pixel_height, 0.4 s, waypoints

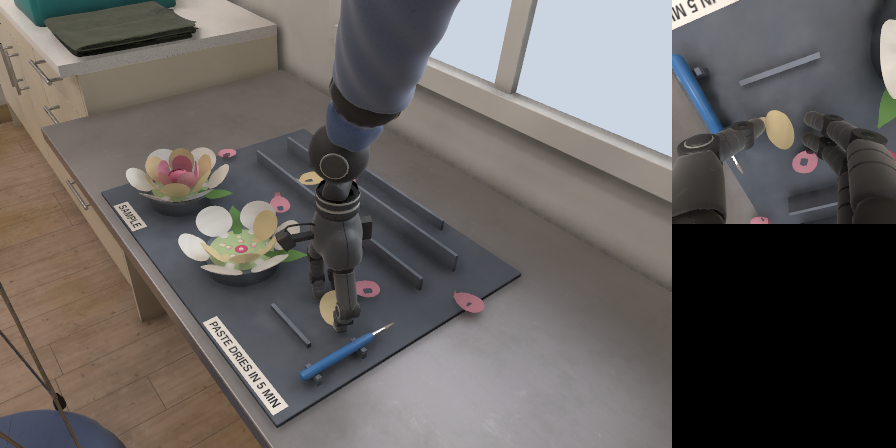R 16 602 608, 1 100 0, -26 0 97, 51, tips 0 -37 176, 15 36 178, -15 36 178. Base. Camera 634, 2 60 80, 100 -3 0

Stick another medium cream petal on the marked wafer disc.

R335306031500500500489t500506500i500494500m500493500 B500500500
